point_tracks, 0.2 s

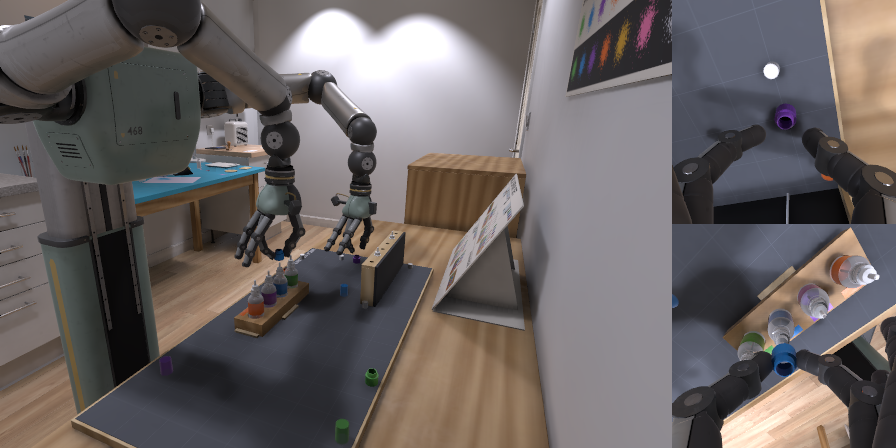R -121 57 816, -5 96 28, -84 11 -53, 15, tips 0 -17 145, 23 80 145, 0 16 146, -23 80 145. L 61 61 1080, -4 97 26, 67 -17 72, 28, tips 0 24 145, 23 -101 131, 0 -22 147, -23 -102 129. Base. Camera 440, 2 -96 -29
0: (278.8, 194.8, 0.782)
1: (285.6, 248.6, 0.825)
2: (270.5, 251.0, 0.807)
3: (0.000, -0.017, 0.145)
4: (0.023, 0.080, 0.145)
5: (0.000, 0.016, 0.146)
6: (-0.023, 0.080, 0.145)
10: (358.8, 202.9, 1.049)
11: (361.8, 242.8, 1.098)
12: (351.0, 246.3, 1.063)
13: (0.000, 0.024, 0.145)
14: (0.023, -0.101, 0.131)
15: (0.000, -0.022, 0.147)
16: (-0.023, -0.102, 0.129)
base: (0.000, 0.000, 0.000)

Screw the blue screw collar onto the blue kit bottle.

0: (279.0, 199.4, 0.784)
1: (282.7, 253.3, 0.824)
2: (273.9, 254.8, 0.813)
3: (0.000, -0.006, 0.141)
4: (0.023, 0.079, 0.145)
5: (0.000, 0.000, 0.140)
6: (-0.023, 0.079, 0.145)
10: (358.4, 207.7, 1.053)
11: (361.4, 247.2, 1.102)
12: (350.7, 250.8, 1.067)
14: (0.023, -0.104, 0.128)
